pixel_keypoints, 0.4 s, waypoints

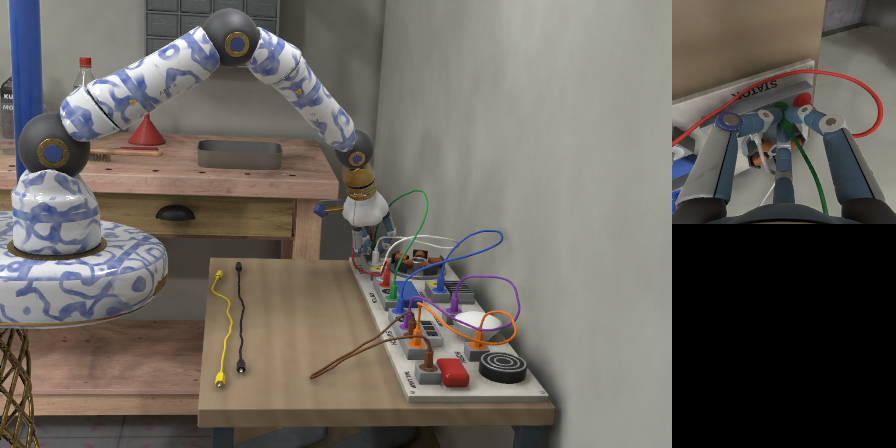R 76 52 1715, 16 77 62, 51 -60 61, 6, tips 0 -11 143, 9 5 145, -11 6 145. Base. Camera 562, 6 -96 -27

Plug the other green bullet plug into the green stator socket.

R527478503529556499540535507t500524484i467481469m534481469 B500500500
